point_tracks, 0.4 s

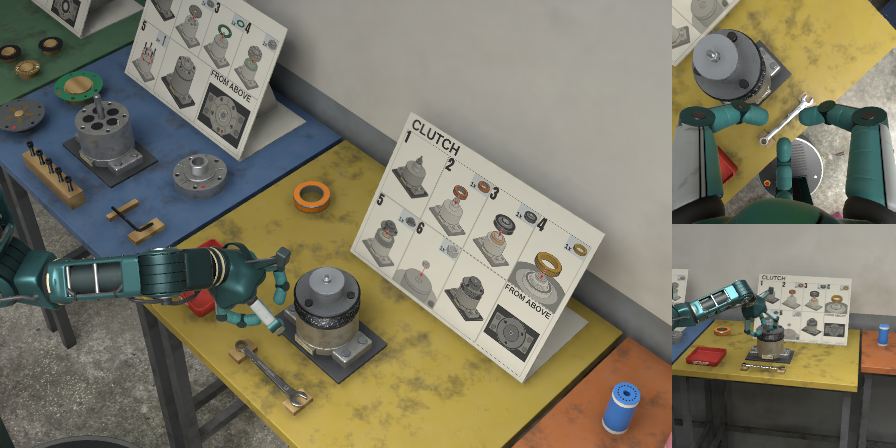R -99 149 1509, 49 59 64, -44 80 -41, 38, tips 0 -28 136, 23 14 136, -23 14 136. Camera 2177, 0 -69 -72
0: (230.8, 274.6, 1.432)
1: (281.1, 301.4, 1.521)
2: (264.1, 332.1, 1.498)
3: (0.000, -0.028, 0.136)
4: (0.023, 0.014, 0.136)
5: (-0.023, 0.014, 0.136)

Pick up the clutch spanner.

0: (244.2, 292.0, 1.454)
1: (278.6, 325.4, 1.551)
2: (255.0, 351.5, 1.525)
3: (0.000, -0.028, 0.137)
4: (0.024, 0.014, 0.136)
5: (-0.024, 0.014, 0.136)
